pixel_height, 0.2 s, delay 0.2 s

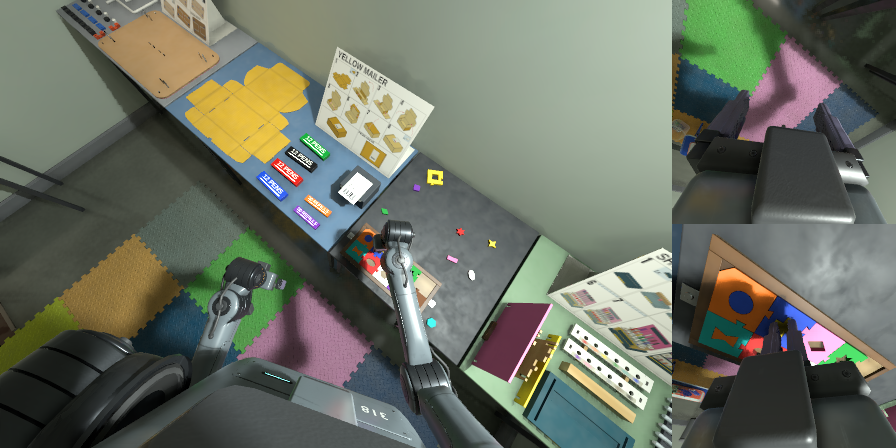R 170 806 171, 0 100 0, 100 0 6, 13. L -228 776 58, 0 100 0, 96 0 -29, 94. Base. Camera 834, 0 95 31, 100 0 0

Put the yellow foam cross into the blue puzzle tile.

R382248032500500500520 L267279059 B500500500
